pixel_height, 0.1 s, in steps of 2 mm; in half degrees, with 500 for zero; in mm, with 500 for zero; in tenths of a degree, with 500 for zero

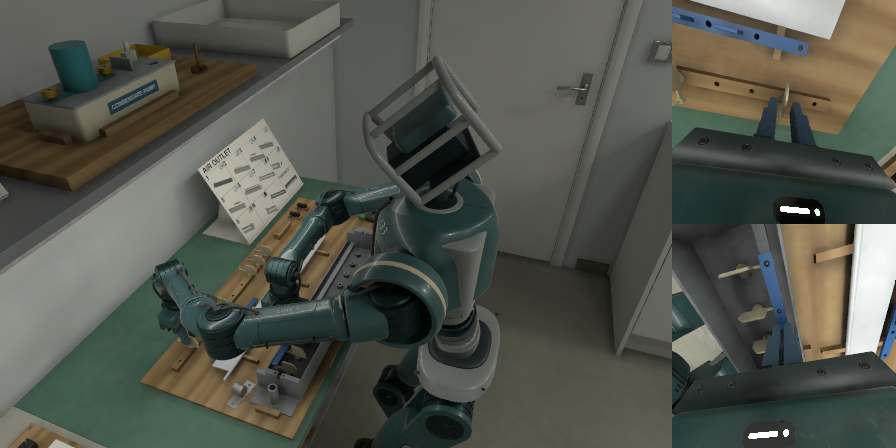R -146 942 851, 0 100 0, -93 0 38, 3. L -404 948 857, 0 100 0, -38 0 -92, 19. Base. Camera 1828, -2 58 82, 100 3 0

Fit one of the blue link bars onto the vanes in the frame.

R289335441500500500497 L188337437 B500500500
